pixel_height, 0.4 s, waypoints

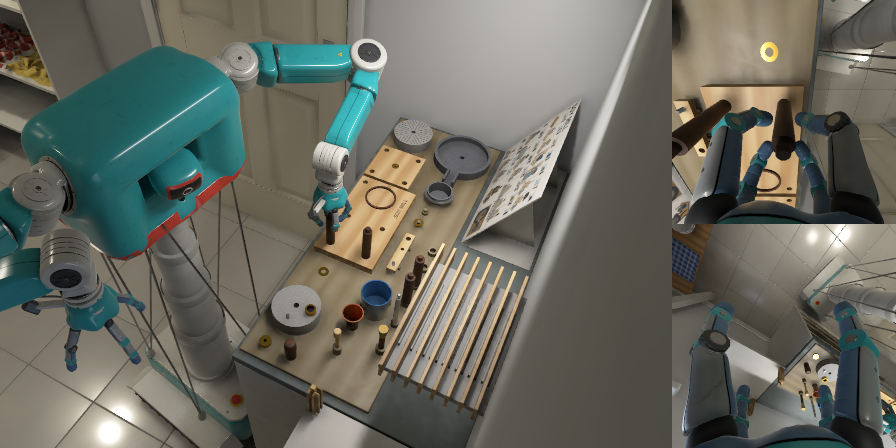R -384 907 525, 0 100 0, 61 0 79, 126, tips 0 -73 123, 72 0 123, 0 72 123, -72 0 123. L -3 1158 1007, 0 100 0, -95 0 -30, 37, tips 0 25 123, 25 0 123, 0 -26 123, -25 0 123. Base. Camera 1279, 1 76 65, 100 -1 0

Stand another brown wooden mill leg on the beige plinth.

R106334372500500500500 L330209162500500500499t500500500i500500500m500500500r500500500 B500500500
